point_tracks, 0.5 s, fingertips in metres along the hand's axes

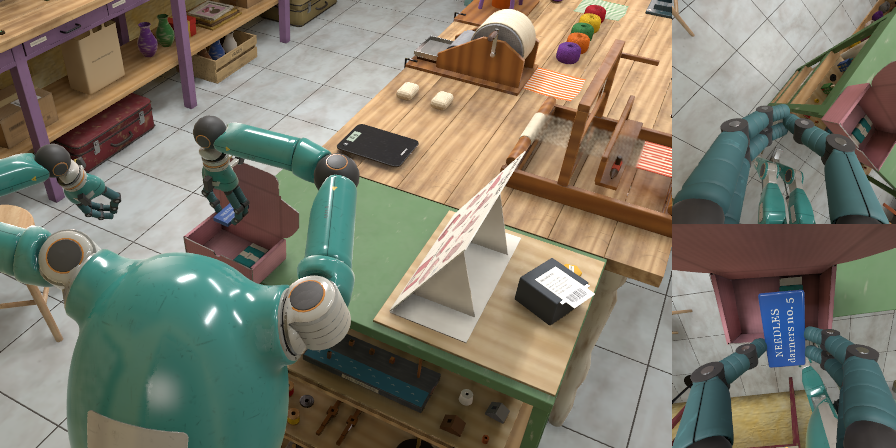R -259 -29 1654, 5 72 70, 84 35 -42, 40, tips 0 -27 145, 12 29 147, -12 31 146. L -550 -33 1689, 23 44 87, 94 -32 -9, 0, tips 0 7 145, 12 -2 146, -12 -2 146. Base. Camera 2057, 2 -77 -63
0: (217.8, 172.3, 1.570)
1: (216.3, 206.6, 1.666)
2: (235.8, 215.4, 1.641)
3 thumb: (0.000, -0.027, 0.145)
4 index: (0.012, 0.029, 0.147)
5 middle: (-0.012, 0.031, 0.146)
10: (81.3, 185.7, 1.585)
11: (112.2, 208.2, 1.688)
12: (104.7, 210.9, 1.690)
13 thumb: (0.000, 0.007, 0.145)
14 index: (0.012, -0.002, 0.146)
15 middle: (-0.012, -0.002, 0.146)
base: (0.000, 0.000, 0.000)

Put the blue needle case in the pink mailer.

0: (208.0, 181.0, 1.642)
1: (208.5, 214.8, 1.734)
2: (222.4, 221.3, 1.716)
3 thumb: (0.000, -0.015, 0.142)
4 index: (0.012, 0.014, 0.144)
5 middle: (-0.012, 0.025, 0.145)
10: (81.2, 185.7, 1.585)
11: (112.2, 208.2, 1.688)
12: (104.7, 210.9, 1.690)
13 thumb: (0.000, 0.006, 0.144)
14 index: (0.012, -0.001, 0.146)
